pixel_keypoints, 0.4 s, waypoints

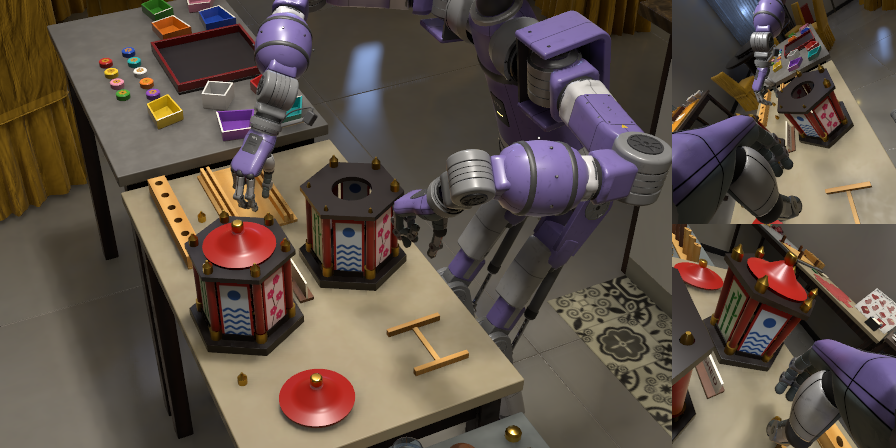R -158 -52 1998, 3 79 61, -56 52 -64, 31, tips 15 24 124, 24 70 125, 6 70 125, -10 40 66. L 143 34 1659, 2 79 61, 69 43 -58, 32, tips 15 -23 125, 24 -70 126, 7 -70 126, -10 -40 66. Base. Camera 1270, -2 -79 -61

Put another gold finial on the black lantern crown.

R391443524407504523386522524t500500500i500500500r500501499 L586442500594538501573519499t500500500i500500500m500500500r500499499 B500500500
